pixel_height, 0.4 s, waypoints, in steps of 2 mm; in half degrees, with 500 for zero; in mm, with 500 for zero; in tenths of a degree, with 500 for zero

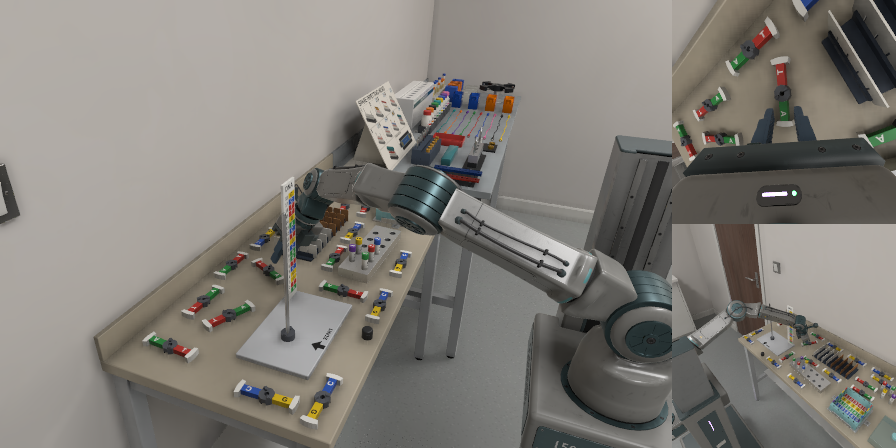R -124 635 1046, -45 89 5, 71 32 62, 28. Base. Camera 1491, 1 46 89, 100 -2 0

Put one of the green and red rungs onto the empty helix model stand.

R277271410500501500500 B500500500
